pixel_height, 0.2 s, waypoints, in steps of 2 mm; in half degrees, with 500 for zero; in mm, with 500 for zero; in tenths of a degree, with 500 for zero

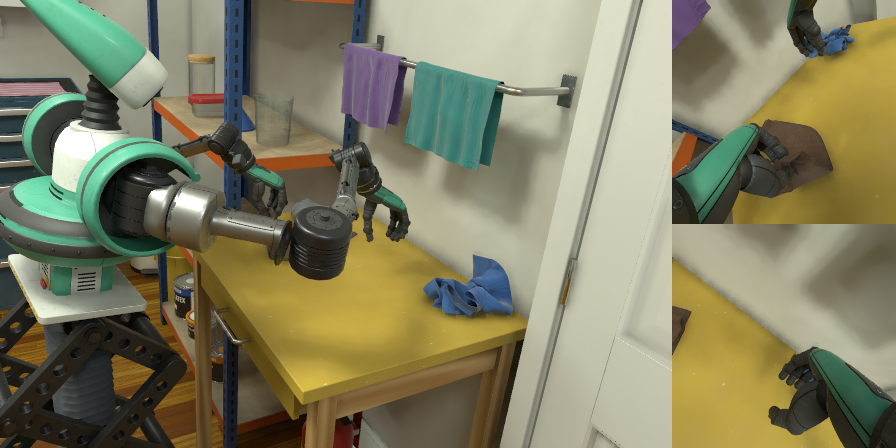R 143 537 1266, 0 100 0, 88 0 48, 40, tips 15 19 124, 21 74 125, 4 74 125, -12 75 122, -28 76 110. L -124 553 1378, 3 100 1, -95 4 -30, 1, tips 16 -42 122, 21 -58 125, 4 -58 125, -13 -54 122, -27 -56 109. Base. Camera 1515, 3 38 92, 100 -7 0

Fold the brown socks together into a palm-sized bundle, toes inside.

R380233489500500500499t500500500i500499500m500500500r500500500l500500500 L280209486500491501499t501489496i499509497m500504498r500500500 B500500500
